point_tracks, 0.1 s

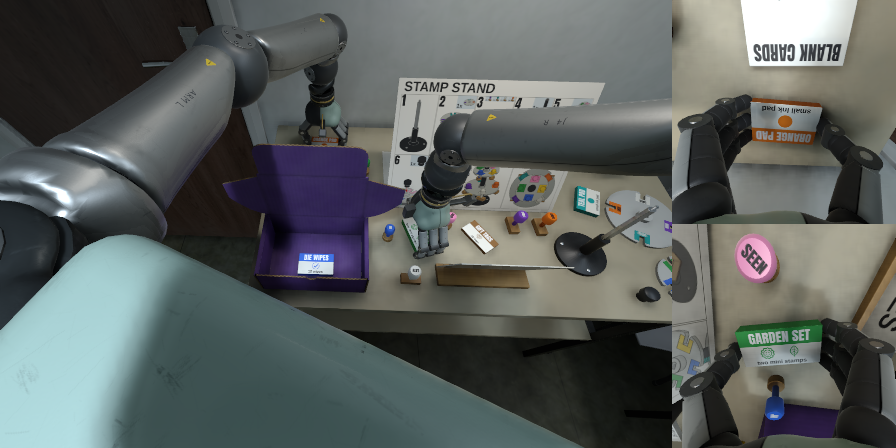R 196 23 732, 1 51 86, 26 83 -50, 88, tips 0 -57 145, 23 48 146, 0 49 146, -23 48 146. L -32 -231 881, 0 50 86, -100 -6 4, 73, tips 0 47 145, 23 -43 147, 0 -44 147, -23 -44 147. Base. Head 25 60. Camera 666, 0 -50 -87
0: (430.0, 204.0, 0.629)
1: (408.7, 214.2, 0.759)
2: (426.4, 252.3, 0.705)
3: (0.000, -0.057, 0.145)
4: (0.023, 0.048, 0.146)
5: (0.000, 0.049, 0.146)
6: (-0.023, 0.048, 0.146)
10: (321.9, 107.7, 0.777)
11: (307.5, 141.6, 0.882)
12: (339.9, 143.1, 0.879)
13: (0.000, 0.047, 0.145)
14: (0.023, -0.043, 0.147)
15: (0.000, -0.044, 0.147)
16: (-0.023, -0.044, 0.147)
base: (0.000, 0.000, 0.000)
head: (0.437, 1.044)

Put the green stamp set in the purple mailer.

0: (434.3, 196.5, 0.607)
1: (412.9, 211.1, 0.733)
2: (428.5, 244.0, 0.687)
3: (0.000, -0.045, 0.145)
4: (0.023, 0.045, 0.146)
5: (0.000, 0.045, 0.146)
6: (-0.023, 0.045, 0.146)
10: (321.2, 97.4, 0.749)
11: (309.1, 133.8, 0.854)
12: (337.2, 135.0, 0.851)
13: (0.000, 0.037, 0.145)
14: (0.023, -0.036, 0.147)
15: (0.000, -0.039, 0.147)
16: (-0.023, -0.039, 0.146)
